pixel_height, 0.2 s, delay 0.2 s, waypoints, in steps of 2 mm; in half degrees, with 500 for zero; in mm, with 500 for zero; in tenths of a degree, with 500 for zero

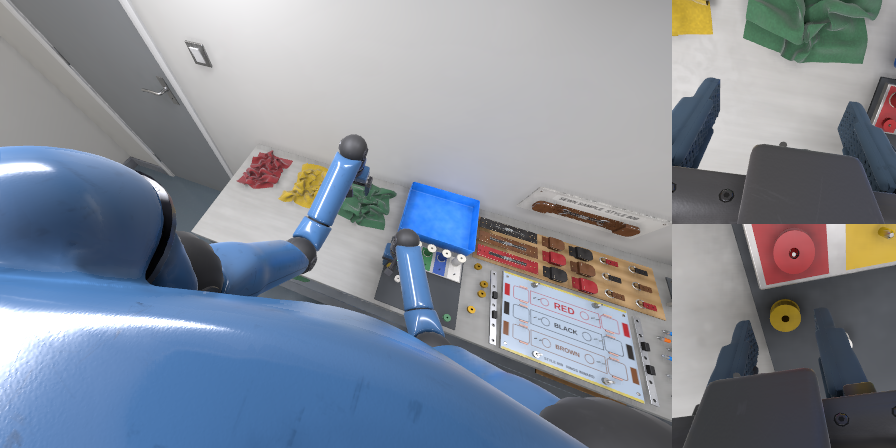R 223 885 294, 1 100 -1, 93 -1 -36, 46. L 63 666 509, 7 98 18, 93 0 -36, 94. Base. Camera 1752, 0 88 47, 100 0 0

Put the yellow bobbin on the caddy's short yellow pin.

R390264421501500501500 L352186543 B500501500
